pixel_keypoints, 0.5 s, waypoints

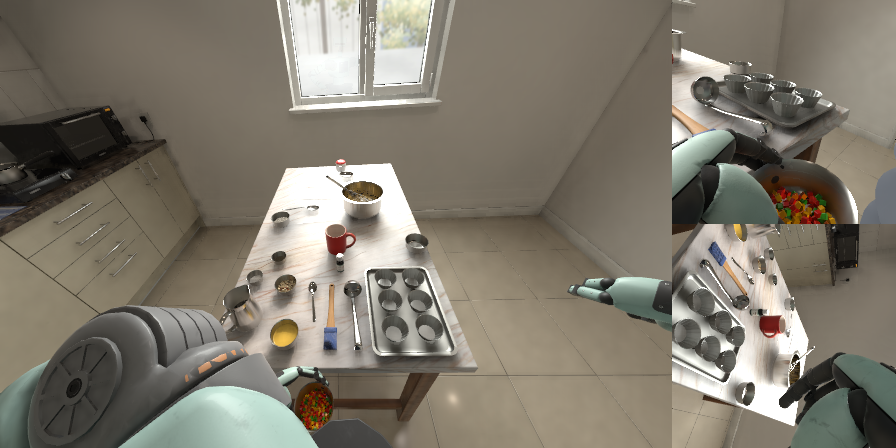R 371 107 309, 41 29 86, -80 -34 49, 31, tips 13 10 104, 13 69 105, 5 37 62. L -49 379 472, 71 70 2, -52 54 -66, 76, tips 13 7 104, 18 -82 105, 3 -79 106. Head 46 36. Camera 1431, -6 -78 -62

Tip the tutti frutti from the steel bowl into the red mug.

R846615501790627504743601497t500500500i500500500m500500500 L440641595466721609486673577t500482503i500514501m500506500
